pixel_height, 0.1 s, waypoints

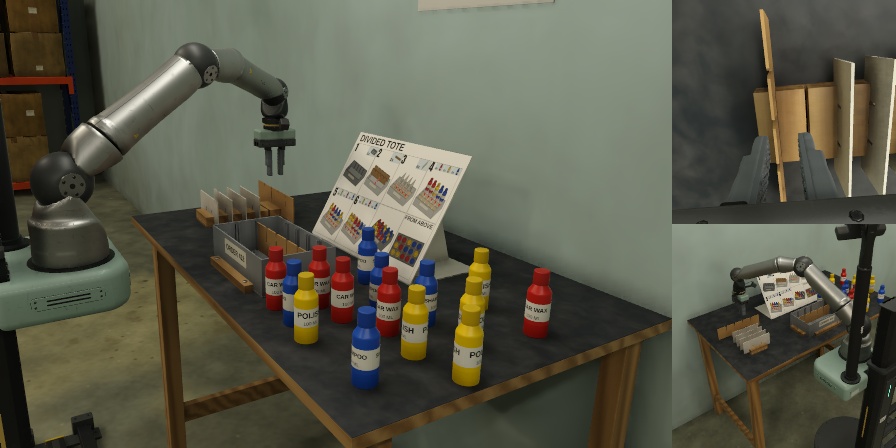R -171 344 1696, -1 100 -1, -88 -1 -47, 22. Base. Camera 482, 0 28 96, 100 -1 0

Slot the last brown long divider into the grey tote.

R274177112501500500500
